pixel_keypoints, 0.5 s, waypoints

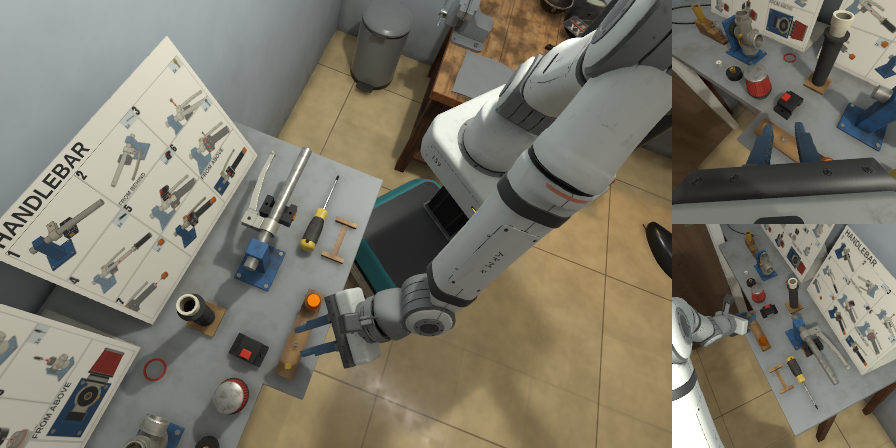R -51 197 614, -80 37 46, -28 -93 25, 28. Camera 745, 13 -38 -92

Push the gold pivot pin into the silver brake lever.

R531686544470726516467683523
